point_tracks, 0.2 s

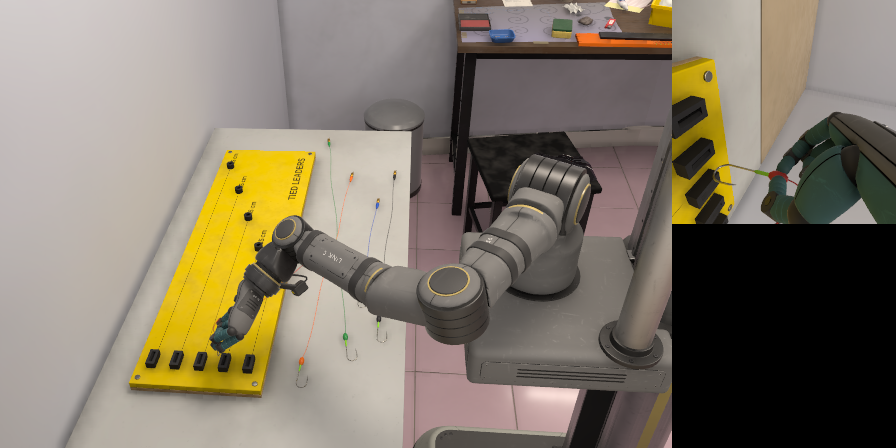R -204 191 1112, -74 50 46, -9 60 -80, 0, tips 15 30 91, 15 46 92, 5 38 54. Base. Camera 935, -4 -78 -63
0: (261.5, 305.9, 1.057)
1: (213.4, 333.6, 1.119)
2: (210.5, 342.4, 1.104)
3: (0.015, 0.030, 0.091)
4: (0.015, 0.046, 0.092)
5: (0.005, 0.038, 0.054)
base: (0.000, 0.000, 0.000)

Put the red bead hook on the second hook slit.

0: (261.0, 305.4, 1.057)
1: (213.6, 333.5, 1.120)
2: (210.7, 342.4, 1.104)
3: (0.015, 0.034, 0.089)
4: (0.016, 0.041, 0.090)
5: (0.005, 0.038, 0.053)
